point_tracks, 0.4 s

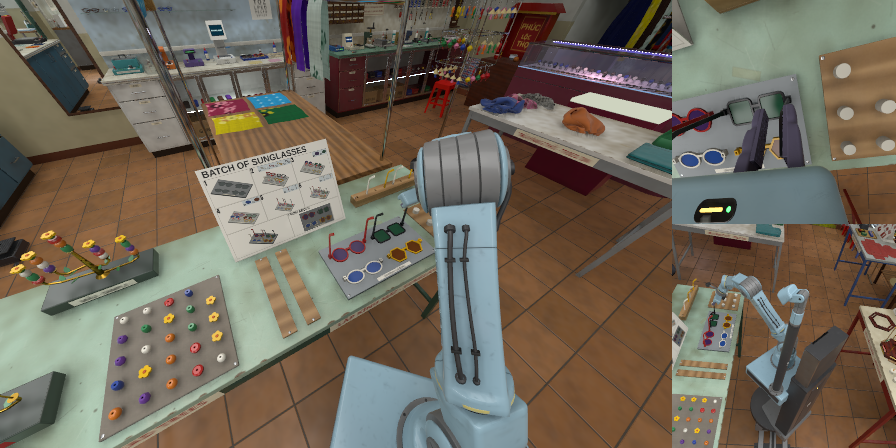R 250 -73 761, -22 31 92, 88 -34 33, 18. Base. Head 15 46. Camera 613, 0 -70 -72
0: (430.5, 184.7, 0.650)
1: (404.3, 203.2, 0.754)
2: (413.0, 199.7, 0.767)
base: (0.000, 0.000, 0.000)
head: (0.258, 0.802)

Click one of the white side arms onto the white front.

0: (432.6, 183.8, 0.648)
1: (405.9, 202.5, 0.752)
2: (414.8, 198.9, 0.765)
head: (0.256, 0.802)
